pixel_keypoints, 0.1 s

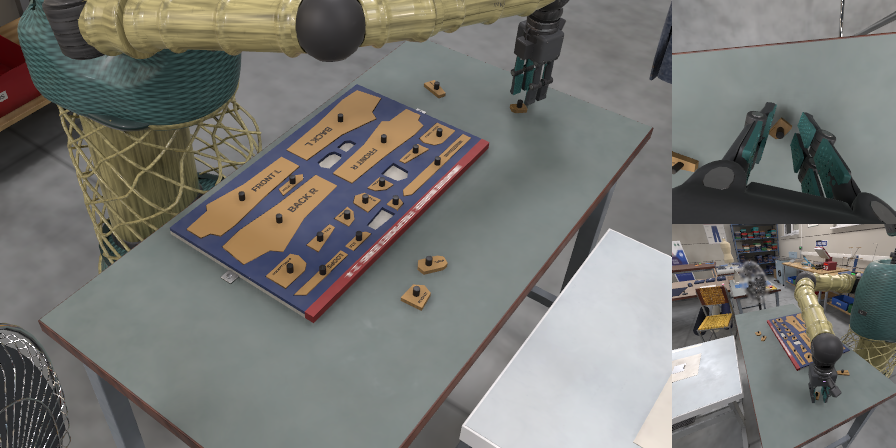R 406 -284 1636, 0 71 71, 51 61 -61, 32. Base. Camera 996, -1 -71 -71

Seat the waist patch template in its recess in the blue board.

R700226502 B500500500
